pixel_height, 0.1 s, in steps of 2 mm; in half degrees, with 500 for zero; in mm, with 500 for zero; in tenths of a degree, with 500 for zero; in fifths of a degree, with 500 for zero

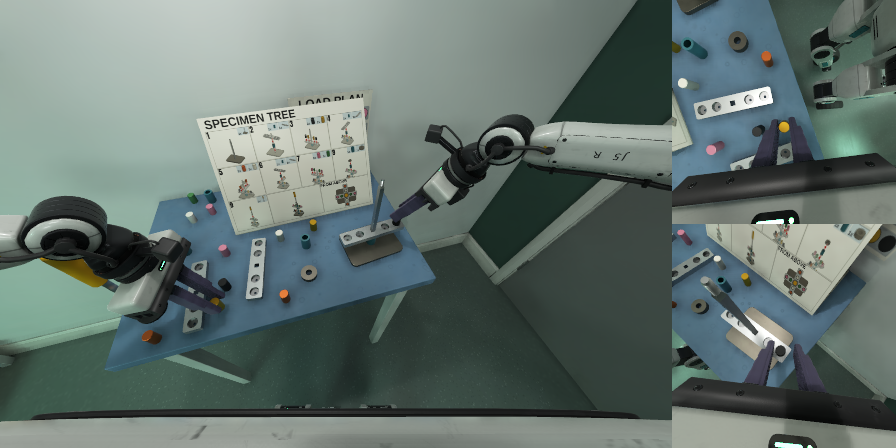R 163 409 387, -37 89 26, 64 4 76, 36. L -250 456 175, 26 96 2, 7 0 -100, 19. Base. Head 0 50. Camera 1307, 0 76 65, 100 0 0

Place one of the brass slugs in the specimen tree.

R402200454500499498500 L230289433500495497494
